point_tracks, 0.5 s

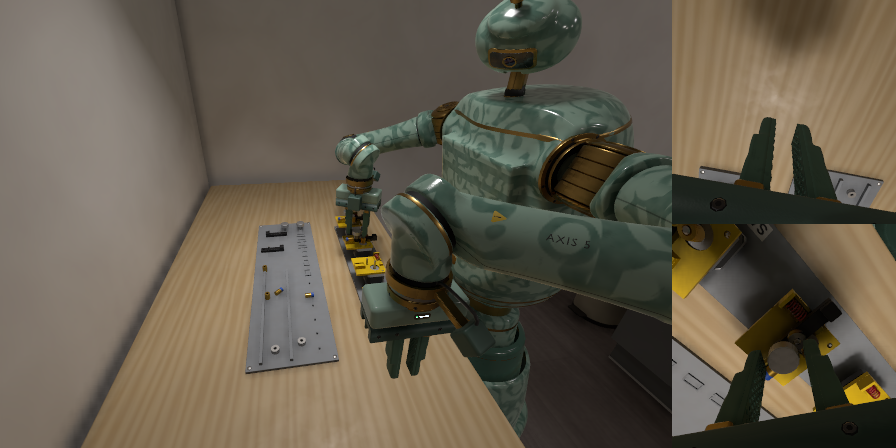R 57 16 859, -1 89 46, 94 17 -30, 33. L 87 182 406, -1 88 47, -99 7 -15, 16. Base. Camera 495, 1 -88 -47
0: (358.1, 187.9, 0.804)
1: (346.7, 227.2, 0.867)
2: (365.4, 230.7, 0.851)
10: (414.2, 290.7, 0.350)
11: (388.8, 365.4, 0.403)
12: (415.2, 361.6, 0.408)
base: (0.000, 0.000, 0.000)

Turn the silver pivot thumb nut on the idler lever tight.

0: (358.1, 186.5, 0.802)
1: (347.9, 230.0, 0.845)
2: (364.0, 225.4, 0.870)
10: (414.3, 290.9, 0.350)
11: (388.8, 365.5, 0.403)
12: (415.2, 361.7, 0.408)
